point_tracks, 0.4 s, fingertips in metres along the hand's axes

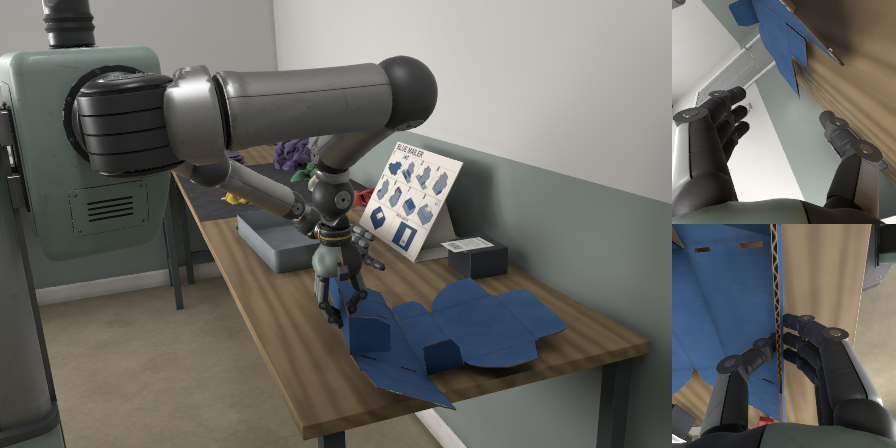R 9 173 1194, 6 96 29, -98 11 -18, 0, tips 0 -11 144, 23 6 147, 0 5 146, -23 4 145. L 85 75 1503, 68 35 -65, 42 53 73, 85, tips 0 52 145, 23 -50 147, 0 -51 147, -23 -50 147. Base. Camera 1425, -5 -96 -29
0: (335.9, 254.1, 1.160)
1: (344.7, 312.3, 1.196)
2: (334.5, 313.8, 1.192)
3 thumb: (0.000, -0.011, 0.144)
4 index: (0.023, 0.006, 0.147)
5 middle: (0.000, 0.005, 0.146)
6 ring: (-0.023, 0.004, 0.145)
10: (336.3, 235.9, 1.580)
11: (378.2, 264.7, 1.541)
12: (361.6, 242.9, 1.464)
13 thumb: (0.000, 0.052, 0.145)
14 index: (0.023, -0.050, 0.147)
15 middle: (0.000, -0.051, 0.147)
16 ring: (-0.023, -0.050, 0.147)
base: (0.000, 0.000, 0.000)

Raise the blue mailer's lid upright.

0: (316.3, 273.3, 1.163)
1: (337.4, 326.0, 1.206)
2: (327.8, 329.8, 1.202)
3 thumb: (0.000, 0.014, 0.129)
4 index: (0.023, -0.009, 0.139)
5 middle: (0.000, -0.009, 0.139)
6 ring: (-0.023, -0.008, 0.139)
10: (336.5, 236.0, 1.580)
11: (378.4, 264.8, 1.541)
12: (361.8, 242.9, 1.464)
13 thumb: (0.000, 0.053, 0.145)
14 index: (0.023, -0.051, 0.147)
